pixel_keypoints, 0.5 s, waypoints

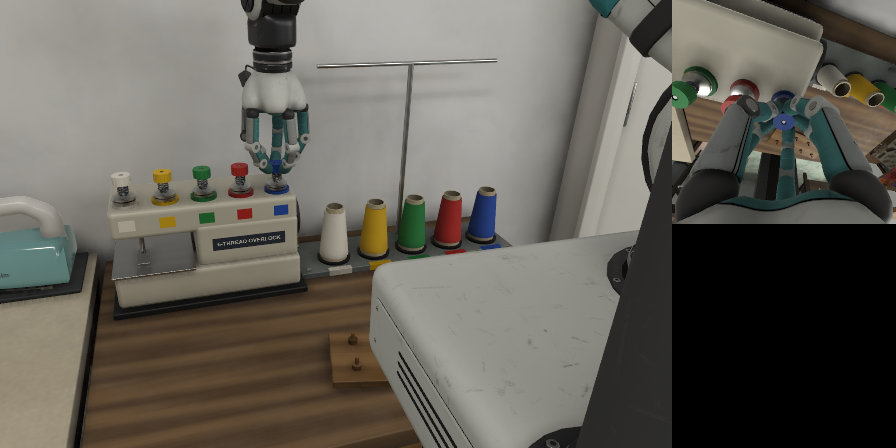R -100 -102 891, -2 90 43, 94 17 -30, 20, tips 0 -16 146, 14 -8 146, 14 10 145, -6 19 147, -18 -5 146. Base. Camera 524, 2 -90 -44

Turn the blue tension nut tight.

R437295498427402499452408497t500499500i501499500m500501500r500501500l499500500 B500500500
